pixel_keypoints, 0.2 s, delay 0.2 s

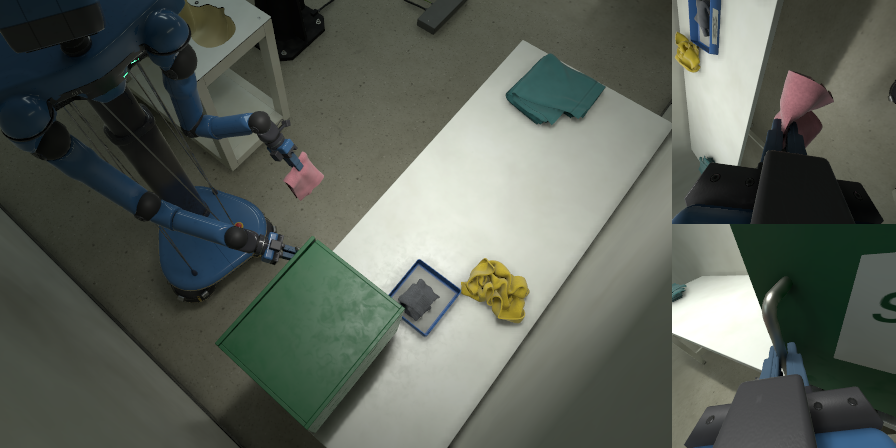R -121 109 1722, 93 28 24, -18 90 -39, 12. L -138 -207 1835, 52 58 62, -70 -13 70, 9. Base. Camera 2608, -3 -40 -92

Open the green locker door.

R425528503459538502458546504 L441379500459413498463413502 B500500500
